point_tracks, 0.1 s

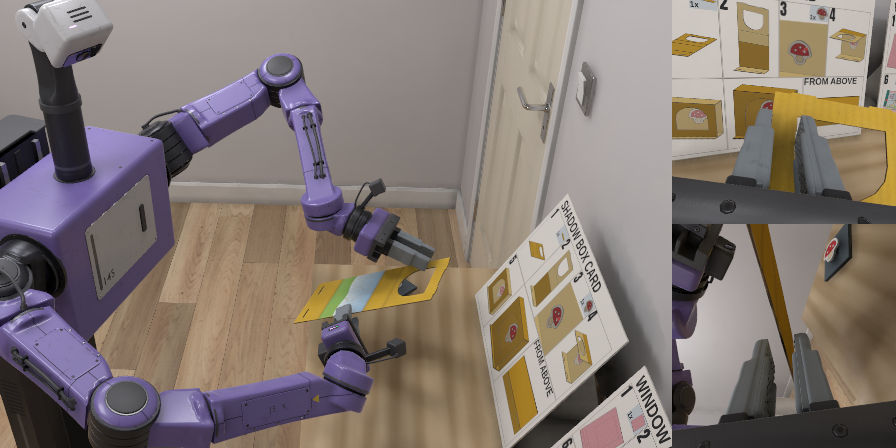R 20 169 1416, 3 -40 91, 43 83 35, 19. L 162 62 1446, 89 44 -14, -37 51 -77, 22. Base. Camera 1863, 2 -83 -56
0: (344.8, 353.9, 1.306)
1: (341.6, 308.2, 1.409)
2: (350.8, 325.5, 1.423)
10: (365.1, 227.7, 1.462)
11: (420.1, 262.8, 1.430)
12: (426.6, 250.5, 1.462)
base: (0.000, 0.000, 0.000)

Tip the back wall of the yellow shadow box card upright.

0: (348.4, 347.1, 1.320)
1: (345.0, 302.4, 1.423)
2: (354.1, 319.6, 1.436)
10: (365.2, 227.7, 1.463)
11: (421.8, 259.6, 1.438)
12: (425.0, 253.6, 1.454)
